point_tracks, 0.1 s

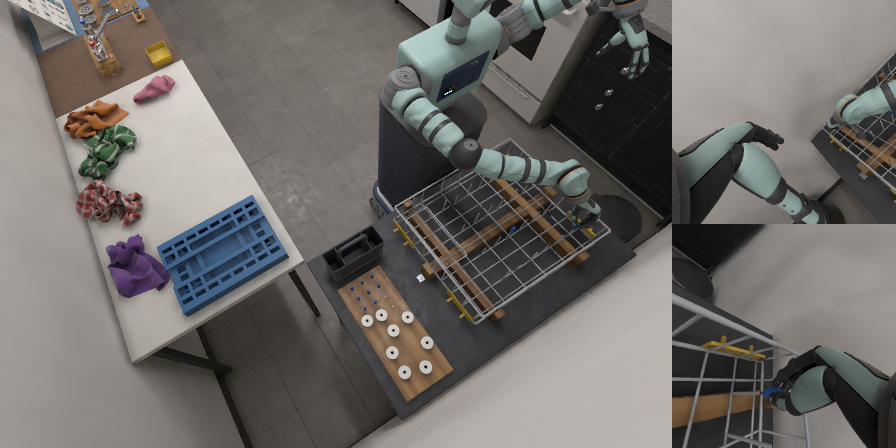R 749 0 1155, 0 71 70, 97 18 -19, 4, tips 13 32 104, 20 49 105, 5 47 105. L 711 -406 949, 10 44 89, -52 -74 42, 81, tips 13 10 103, 18 -89 104, 3 -90 105. Base. Camera 2101, -10 -44 -89
0: (596.3, 193.2, 1.072)
1: (573.3, 222.4, 1.158)
2: (581.6, 223.8, 1.153)
3: (0.013, 0.032, 0.104)
4: (0.020, 0.049, 0.105)
5: (0.005, 0.047, 0.105)
10: (645.6, 19.0, 0.842)
11: (598.9, 52.0, 0.971)
12: (632.1, 74.3, 0.928)
13: (0.013, 0.010, 0.103)
14: (0.018, -0.089, 0.104)
15: (0.003, -0.090, 0.105)
base: (0.000, 0.000, 0.000)

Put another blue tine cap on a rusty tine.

0: (594.8, 194.5, 1.078)
1: (572.0, 223.4, 1.164)
2: (580.4, 224.8, 1.160)
3: (0.013, 0.031, 0.104)
4: (0.020, 0.050, 0.105)
5: (0.005, 0.048, 0.105)
10: (645.5, 18.9, 0.842)
11: (598.8, 52.0, 0.971)
12: (632.0, 74.2, 0.928)
